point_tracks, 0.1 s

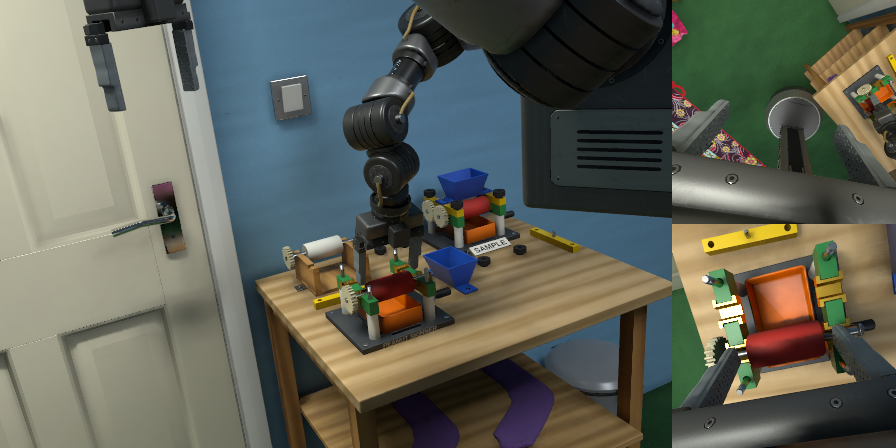R 94 82 1191, 1 83 55, 91 -24 35, 98. L -216 -160 784, 12 93 34, 52 -35 78, 110. Base. Camera 611, -12 -93 -34
0: (388.8, 212.4, 1.125)
1: (357.6, 276.7, 1.171)
2: (414.4, 259.4, 1.212)
10: (131.4, -16.9, 0.743)
11: (191.5, 79.5, 0.834)
12: (111.0, 100.5, 0.733)
base: (0.000, 0.000, 0.000)

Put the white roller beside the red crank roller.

0: (377.9, 195.1, 1.147)
1: (346.6, 257.8, 1.195)
2: (402.6, 241.8, 1.237)
10: (131.6, -17.1, 0.743)
11: (191.7, 79.3, 0.834)
12: (111.2, 100.3, 0.733)
